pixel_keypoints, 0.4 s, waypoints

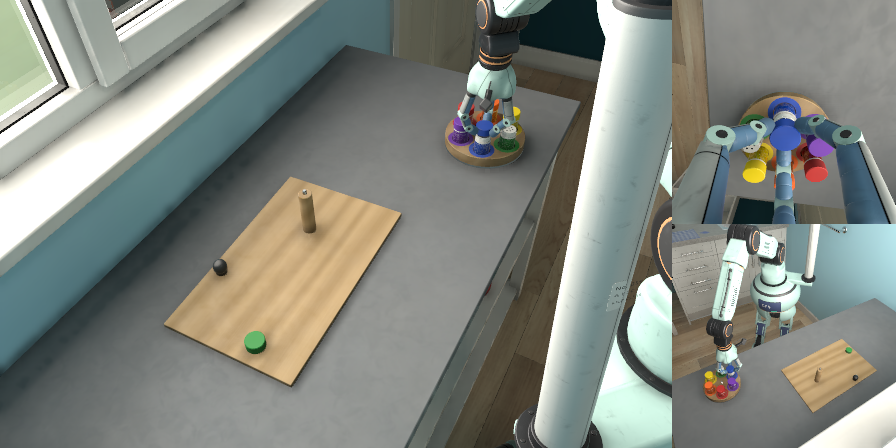R 305 -199 1225, 6 68 73, -67 -51 53, 28, tips 0 -20 146, 19 11 146, -21 12 147. Base. Camera 854, -6 -69 -72

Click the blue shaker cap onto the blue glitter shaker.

R654286505654366508640355502t500514494i483492492m518489491 B500500500
